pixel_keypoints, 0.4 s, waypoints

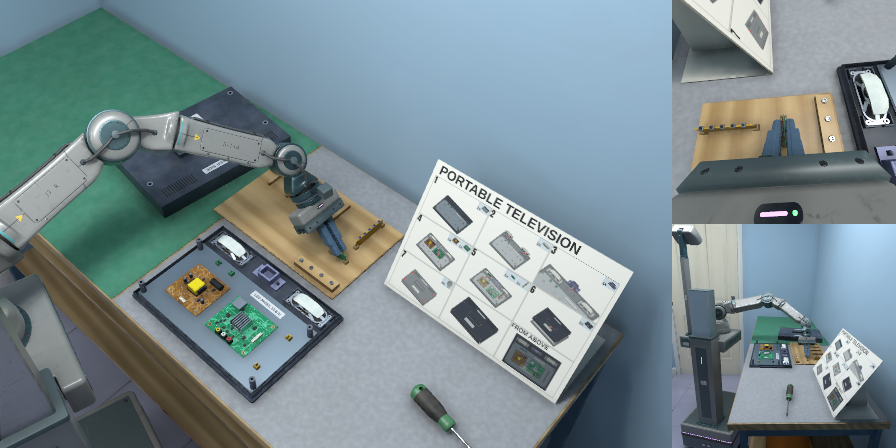R 4 52 1614, 48 83 28, -68 55 -48, 7. Base. Camera 1286, -1 -66 -75

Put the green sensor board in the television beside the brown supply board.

R470452486501518485495526487
